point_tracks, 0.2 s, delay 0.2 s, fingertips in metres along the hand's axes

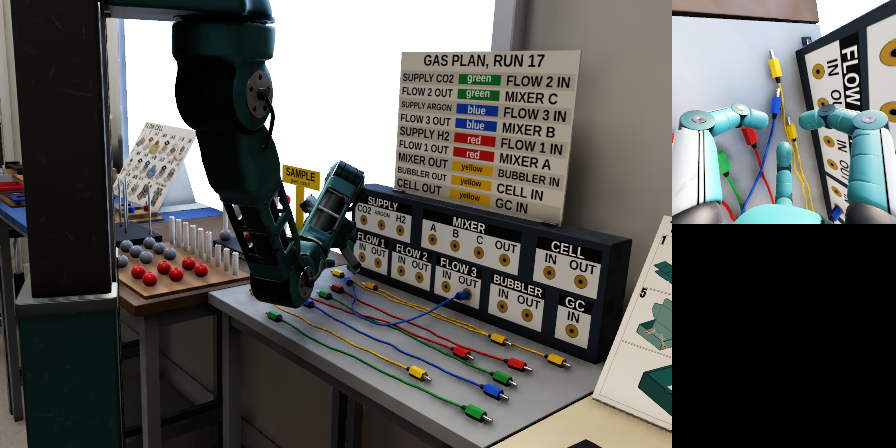R 20 83 1420, 31 64 71, 95 -26 -18, 39, tips 0 -28 136, 24 14 136, -24 14 136. Base. Camera 456, 3 -97 -22
0: (326.8, 226.2, 1.335)
1: (331.3, 264.2, 1.425)
2: (356.8, 257.6, 1.415)
3 thumb: (0.000, -0.028, 0.136)
4 index: (0.024, 0.014, 0.136)
5 middle: (-0.024, 0.014, 0.136)
base: (0.000, 0.000, 0.000)

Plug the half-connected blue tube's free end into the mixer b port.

0: (330.8, 232.1, 1.351)
1: (335.2, 269.3, 1.441)
2: (360.4, 262.8, 1.431)
3 thumb: (0.000, -0.029, 0.136)
4 index: (0.024, 0.013, 0.136)
